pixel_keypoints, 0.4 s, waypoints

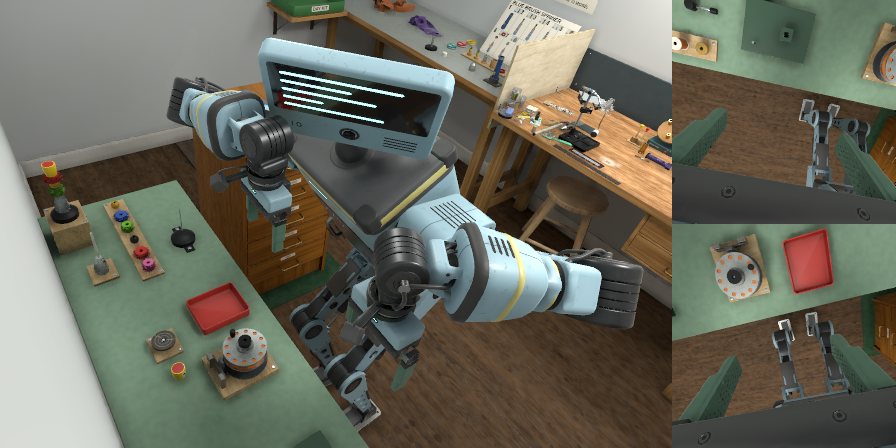R -141 12 946, -11 74 66, -57 -59 57, 90. L 61 205 763, -11 74 66, -57 -59 57, 110. Base. Camera 944, 11 -74 -66

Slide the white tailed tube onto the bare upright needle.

R388391591395470605386452564 L551618500 B500500500
